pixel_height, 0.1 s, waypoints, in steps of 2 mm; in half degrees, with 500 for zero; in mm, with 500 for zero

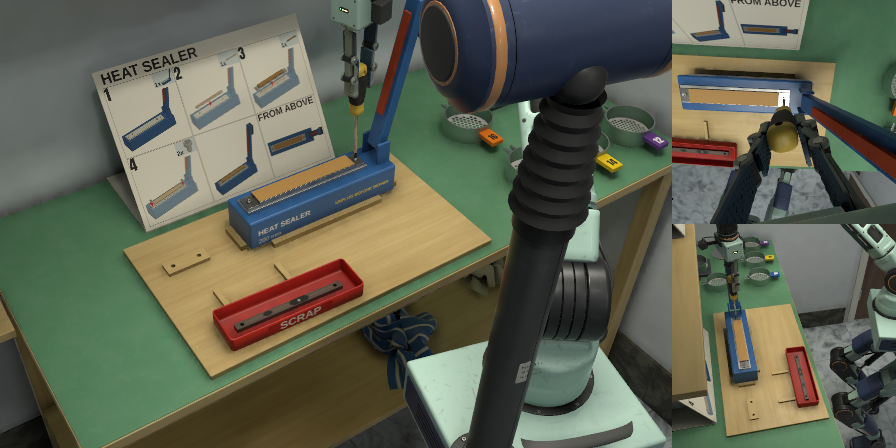R 55 789 1266, 1 100 0, 62 0 79, 31. Camera 1806, 1 66 75, 100 -2 0

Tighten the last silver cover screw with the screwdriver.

R357081507500586500469
